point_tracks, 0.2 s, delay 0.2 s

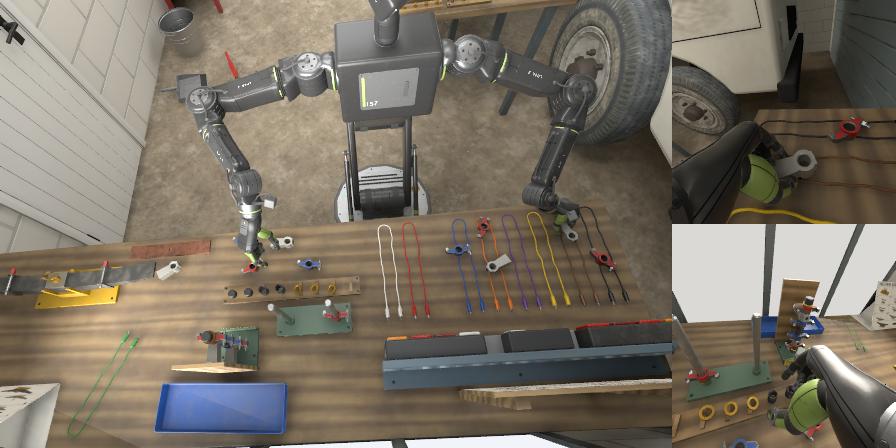R -189 90 1034, 47 57 68, -53 79 -29, 27, tips 15 18 124, 15 76 125, 6 43 74, -10 40 66, -22 39 60. L 741 14 1163, 31 71 63, -87 48 -11, 12, tips 15 -28 124, 16 -66 125, 6 -43 74, -10 -40 66, -21 -39 59. Base. Camera 1167, -11 -40 -91
0: (242.6, 231.2, 0.952)
1: (274.1, 247.6, 1.041)
2: (264.5, 261.0, 1.027)
3: (0.015, 0.018, 0.124)
4: (0.015, 0.076, 0.125)
5: (0.006, 0.043, 0.074)
6: (-0.010, 0.040, 0.066)
7: (-0.022, 0.039, 0.060)
10: (567.5, 199.3, 1.087)
11: (560.2, 229.7, 1.161)
12: (568.0, 225.0, 1.164)
13: (0.015, -0.028, 0.124)
14: (0.016, -0.066, 0.125)
15: (0.006, -0.043, 0.074)
16: (-0.010, -0.040, 0.066)
17: (-0.021, -0.039, 0.059)
base: (0.000, 0.000, 0.000)

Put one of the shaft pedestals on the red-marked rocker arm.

0: (242.6, 231.2, 0.952)
1: (274.1, 247.5, 1.041)
2: (264.5, 260.9, 1.027)
3: (0.015, 0.017, 0.124)
7: (-0.021, 0.039, 0.060)
10: (573.4, 193.8, 1.037)
11: (564.0, 225.8, 1.111)
12: (569.9, 223.6, 1.112)
13: (0.017, -0.047, 0.118)
14: (0.018, -0.047, 0.119)
15: (0.006, -0.043, 0.069)
16: (-0.010, -0.040, 0.061)
17: (-0.020, -0.040, 0.055)
